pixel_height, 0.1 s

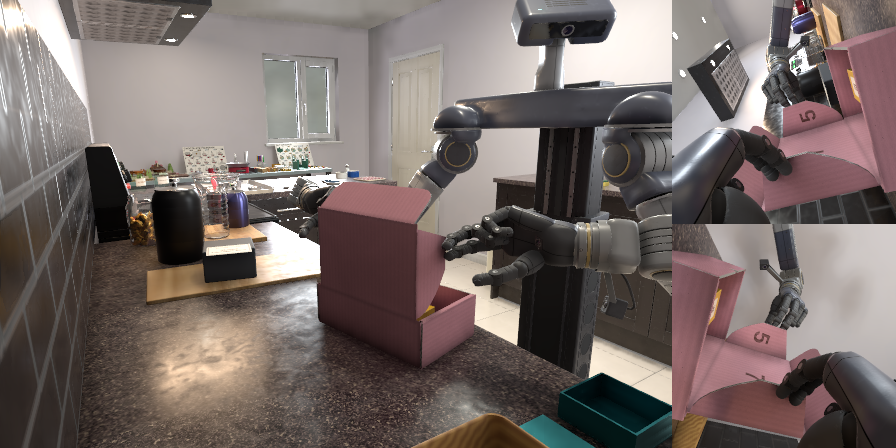R -32 187 796, -29 24 -93, 91 -24 -34, 64, tips 15 8 125, 24 86 126, 7 88 125, -10 40 66, -21 39 60. L 178 185 563, -95 24 -19, 25 24 -94, 64, tips 15 -8 124, 24 -85 125, 7 -89 126, -10 -40 66, -21 -39 59. Base. Camera 350, 0 22 98, 100 2 0

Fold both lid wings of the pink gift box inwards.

R322228164500500500499t500500500i500500500m500499500l500500499 L465261166500500500499t500500500i500500500m499501500r500500500l501500500 B500500500
